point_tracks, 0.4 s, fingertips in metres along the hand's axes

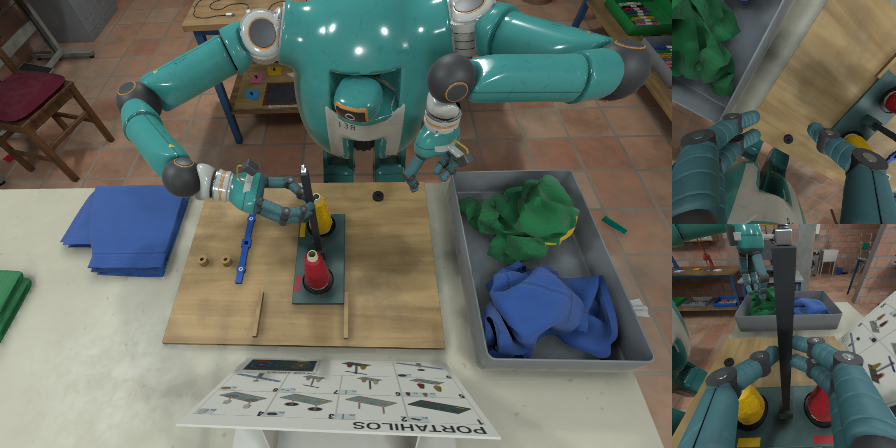R -59 -42 722, 96 19 20, -4 81 -59, 8, tips 0 -11 145, 12 14 146, -12 13 146. L 192 -94 757, 6 56 83, -87 44 -23, 52, tips 0 35 145, 12 -34 147, -12 -34 147. Base. Camera 1622, -6 -56 -83
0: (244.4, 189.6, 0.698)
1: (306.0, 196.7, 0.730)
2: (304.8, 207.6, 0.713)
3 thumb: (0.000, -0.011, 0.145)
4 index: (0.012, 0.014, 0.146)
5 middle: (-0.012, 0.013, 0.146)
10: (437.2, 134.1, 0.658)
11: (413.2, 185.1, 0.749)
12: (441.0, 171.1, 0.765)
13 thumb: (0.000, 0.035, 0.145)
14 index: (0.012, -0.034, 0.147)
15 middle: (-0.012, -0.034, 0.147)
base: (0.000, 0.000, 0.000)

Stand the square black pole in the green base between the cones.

0: (247.5, 196.8, 0.716)
1: (307.3, 204.9, 0.746)
2: (306.5, 212.6, 0.734)
3 thumb: (0.000, 0.010, 0.134)
4 index: (0.012, -0.005, 0.138)
5 middle: (-0.012, -0.005, 0.137)
10: (437.2, 134.2, 0.658)
11: (413.1, 185.2, 0.748)
12: (441.1, 171.1, 0.765)
13 thumb: (0.000, 0.034, 0.145)
